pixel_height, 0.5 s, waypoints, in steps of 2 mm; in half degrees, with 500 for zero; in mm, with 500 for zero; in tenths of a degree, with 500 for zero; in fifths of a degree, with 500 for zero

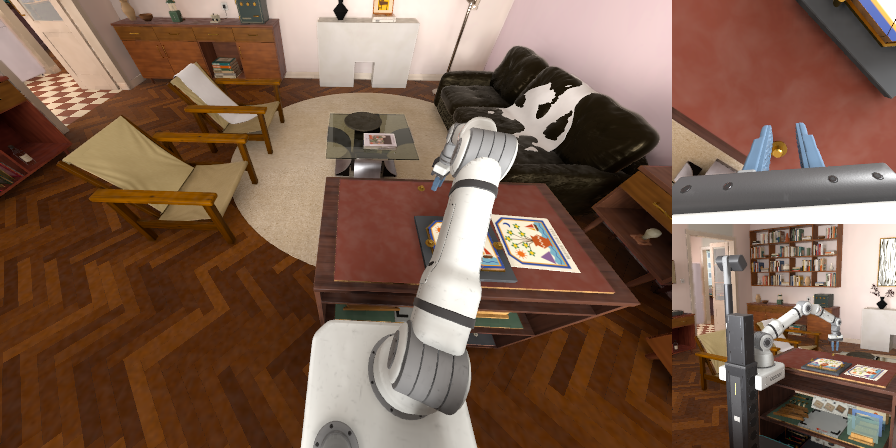R 418 629 702, 0 100 -1, -73 0 -69, 27. Base. Head 3 52. Camera 1530, 0 78 62, 100 0 0

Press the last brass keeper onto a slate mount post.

R424179443501501500500 B500500500
